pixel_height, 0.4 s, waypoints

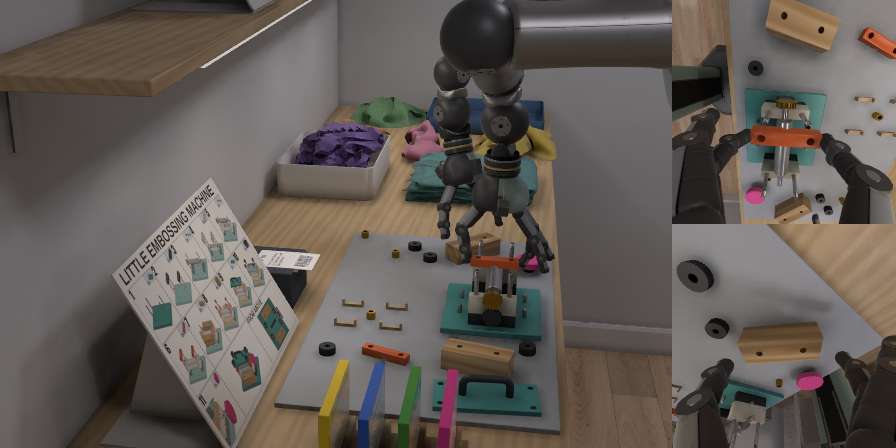R 273 691 1823, 18 94 -30, 86 0 50, 118, tips 0 -69 145, 23 102 129, 0 67 147, -23 103 129. L 266 619 1482, 0 100 0, -98 0 19, 74, tips 0 49 145, 23 -78 145, 0 -43 147, -23 -87 141. Base. Camera 765, 0 35 94, 100 1 0

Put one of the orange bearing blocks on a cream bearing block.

R471224074500501500501t500498500i500500500m500500500r500500500 L496260140500501500485t500483499i500500500m500525496r500500500 B501501500
